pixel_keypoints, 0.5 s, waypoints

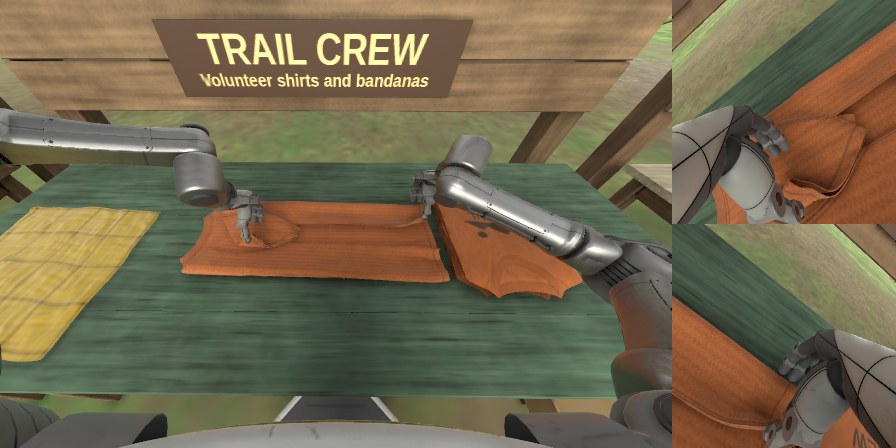R 252 -53 683, 0 74 67, 0 -67 74, 65, tips 12 10 134, 25 92 135, 7 91 135, -11 92 131. L -226 10 620, 0 76 65, 0 65 -76, 65, tips 12 -10 134, 25 -91 136, 7 -92 136, -11 -92 131. Base. Head 0 48. Camera 1322, 0 -67 -75

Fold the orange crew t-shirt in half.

R605454390599529379588499398t500500500i500500500m500500500r500500500 L385504338393589326406545364t500500500i500500500m500500500r500500500 B500500500 E500500
